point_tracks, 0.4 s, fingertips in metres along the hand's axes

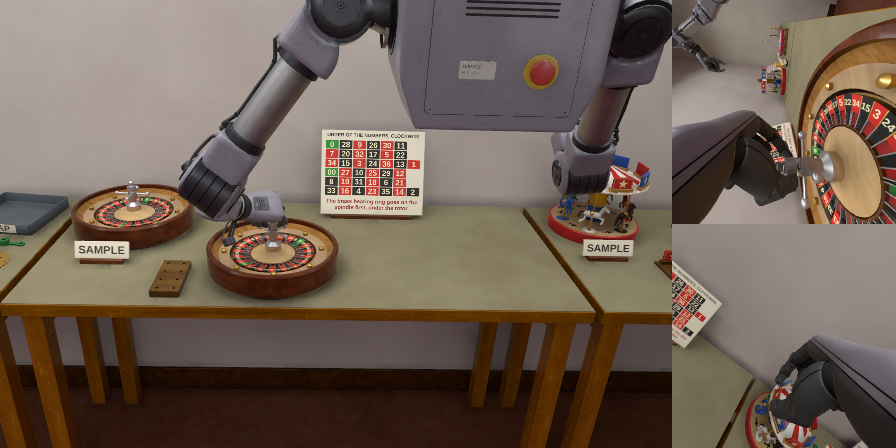R 541 -306 1440, 10 82 56, 2 -57 82, 10, tips 15 29 124, 22 64 126, 5 44 74, -11 40 66, -27 38 59. L -161 -3 1474, 0 25 97, -98 19 -4, 9, tips 16 -30 124, 22 -63 125, 5 -45 63, -12 -43 56, -28 -40 51. Base. Camera 764, 3 -90 -43
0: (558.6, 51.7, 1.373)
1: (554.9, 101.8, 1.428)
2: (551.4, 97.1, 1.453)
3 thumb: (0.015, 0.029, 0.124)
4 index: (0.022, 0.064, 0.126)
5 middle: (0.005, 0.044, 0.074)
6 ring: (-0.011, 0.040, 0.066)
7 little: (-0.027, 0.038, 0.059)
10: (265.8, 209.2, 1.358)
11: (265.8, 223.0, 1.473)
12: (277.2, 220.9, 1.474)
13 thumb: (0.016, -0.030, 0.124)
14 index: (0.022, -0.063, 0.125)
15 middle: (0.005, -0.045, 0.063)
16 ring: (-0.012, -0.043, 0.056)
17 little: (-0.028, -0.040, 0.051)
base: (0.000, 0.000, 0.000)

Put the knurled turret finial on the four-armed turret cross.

0: (558.5, 51.7, 1.373)
1: (554.8, 101.9, 1.428)
2: (551.3, 97.2, 1.452)
10: (265.5, 209.3, 1.357)
11: (264.8, 223.3, 1.472)
12: (277.6, 220.9, 1.474)
13 thumb: (0.015, -0.027, 0.124)
14 index: (0.022, -0.066, 0.125)
15 middle: (0.005, -0.045, 0.062)
17 little: (-0.027, -0.039, 0.052)
